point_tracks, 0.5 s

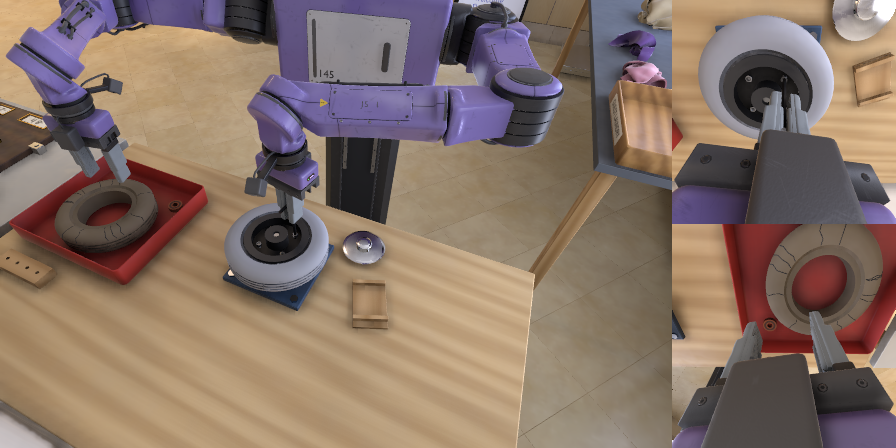R -437 -101 719, -2 68 73, -98 -17 13, 56. L -81 -21 688, -2 68 74, 82 43 -38, 8. Base. Camera 637, 2 -68 -73
0: (74.7, 113.5, 0.631)
1: (123.5, 172.8, 0.714)
2: (87.5, 166.8, 0.724)
10: (285.3, 158.4, 0.599)
11: (296.6, 214.5, 0.682)
12: (284.6, 208.1, 0.693)
base: (0.000, 0.000, 0.000)

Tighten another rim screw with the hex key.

0: (74.6, 113.3, 0.631)
1: (123.3, 172.7, 0.714)
2: (87.3, 166.6, 0.724)
10: (283.7, 154.8, 0.599)
11: (288.8, 212.0, 0.680)
12: (289.9, 204.2, 0.694)
